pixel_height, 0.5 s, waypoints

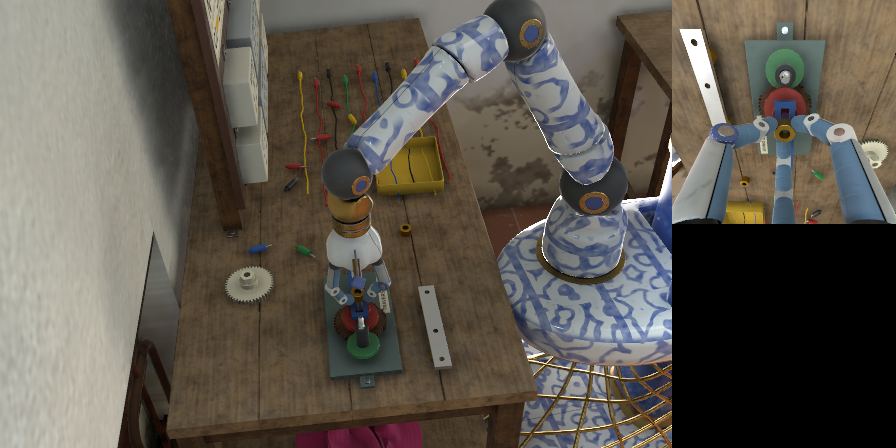R -40 935 863, 0 100 0, -90 0 44, 19, tips 0 -17 146, 16 9 146, -15 8 146. Base. Camera 1037, -6 67 74, 100 8 0

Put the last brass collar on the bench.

R380257117500500500485t500506497i490495495m510495495 B500500500
